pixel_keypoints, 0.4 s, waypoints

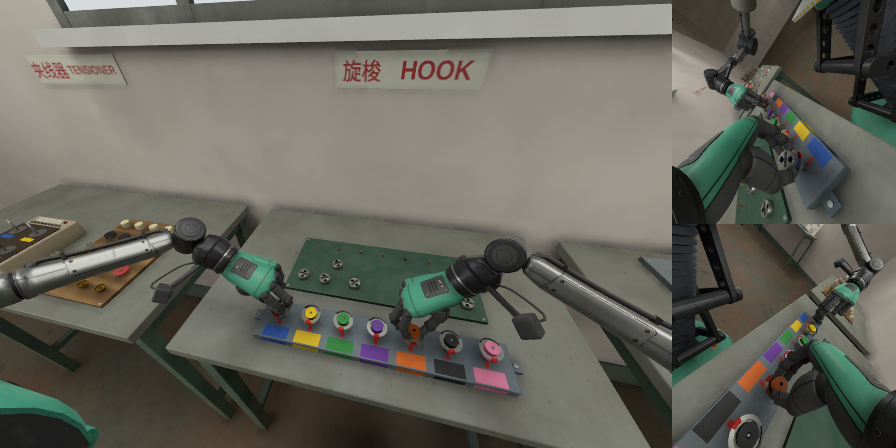R 155 208 461, 2 79 62, -100 2 1, 18, tips 15 29 124, 24 61 126, 6 63 125, -10 42 56, -22 42 51. L -131 175 510, 30 67 67, -87 -9 48, 23, tips 15 -27 124, 24 -64 126, 6 -66 125, -11 -43 56, -22 -42 51. Base. Camera 525, -2 -78 -62

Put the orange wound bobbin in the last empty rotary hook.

R591602503583657503572657502t502514496i498492497m500494497r500500501l500500500 L430565521437614496448621518t502487497i499508498m500507498r500500500l500500500 B500500500
